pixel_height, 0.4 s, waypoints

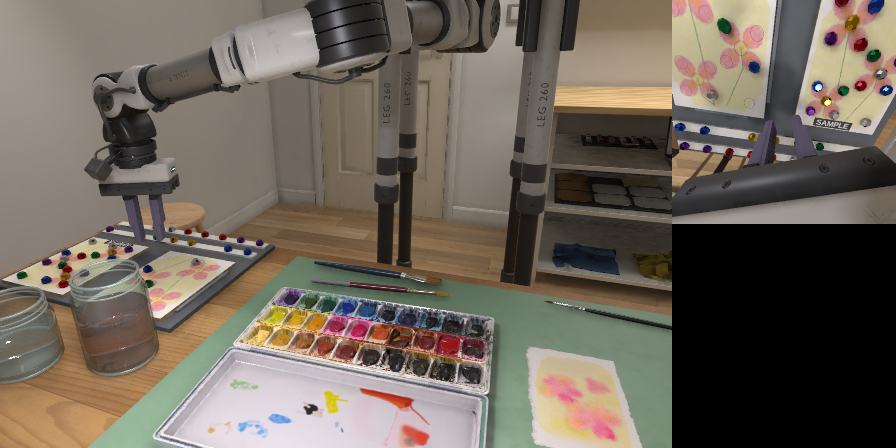R -319 305 739, 1 100 0, -100 1 1, 24. Base. Camera 350, -1 37 93, 100 3 0

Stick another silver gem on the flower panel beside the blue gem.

R152215042500500500500 B501501500
